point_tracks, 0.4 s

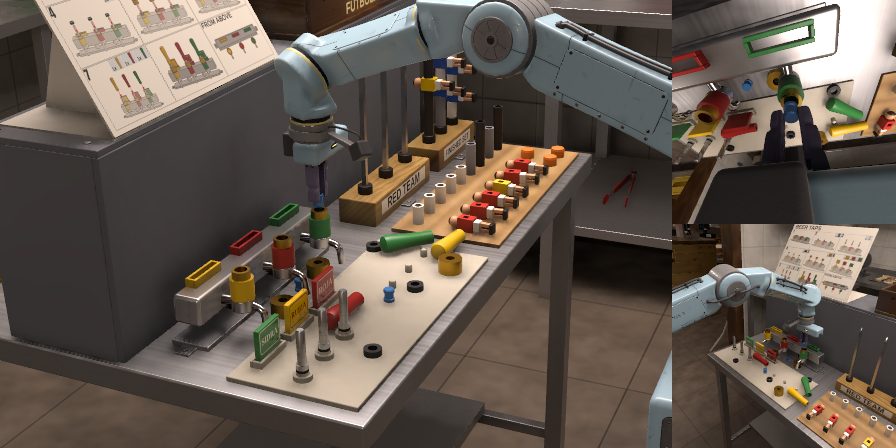R -31 -48 1673, 4 92 40, 45 -37 81, 15. Base. Camera 741, -4 -92 -39
0: (310.4, 115.7, 1.625)
1: (309.2, 195.5, 1.659)
2: (319.8, 187.5, 1.687)
base: (0.000, 0.000, 0.000)

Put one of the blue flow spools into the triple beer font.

0: (310.5, 122.6, 1.631)
1: (310.1, 201.4, 1.666)
2: (319.2, 194.6, 1.690)
